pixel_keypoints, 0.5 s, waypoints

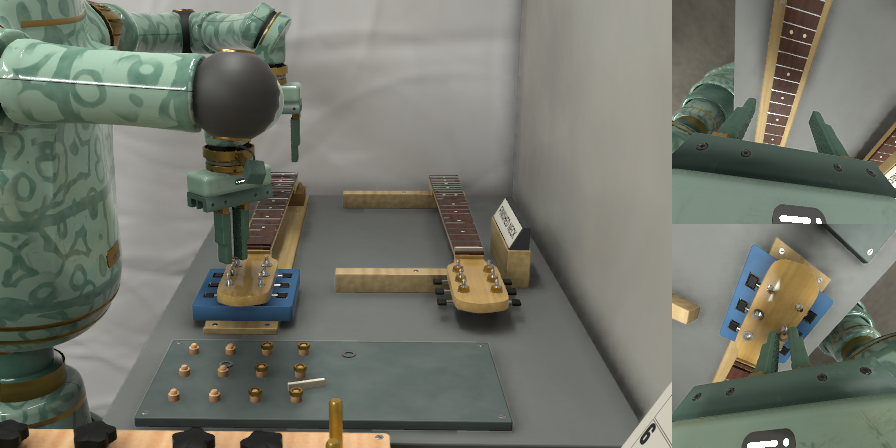R -144 40 1245, 1 96 29, -74 20 -65, 16. L -114 -120 1531, 1 96 29, 100 0 -3, 75. Base. Camera 469, -1 -96 -29

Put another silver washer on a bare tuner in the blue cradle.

R393433504403555499391559508 L431291500 B500500500
